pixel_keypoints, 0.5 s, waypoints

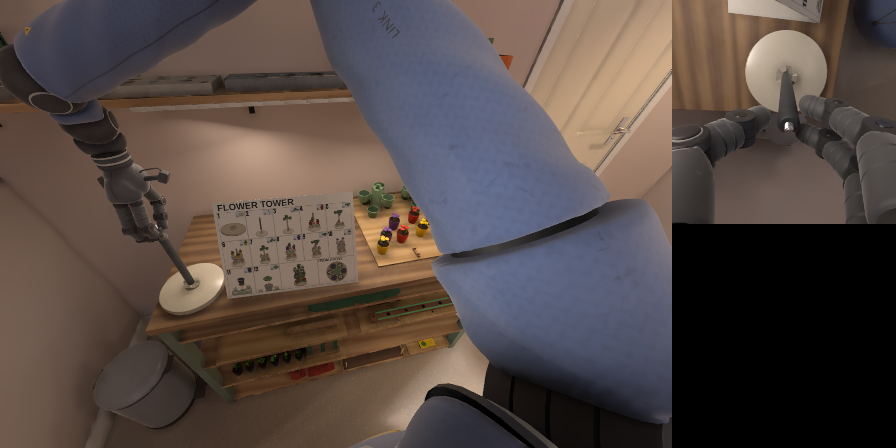R -463 13 601, 0 77 64, 19 63 -76, 24, tips 0 -24 176, 15 23 178, -15 23 178. Base. Head -25 39. Camera 647, 0 -77 -63

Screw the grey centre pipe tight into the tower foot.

R295446496316504477326509517t500500500i500500500 B500500500 E501500
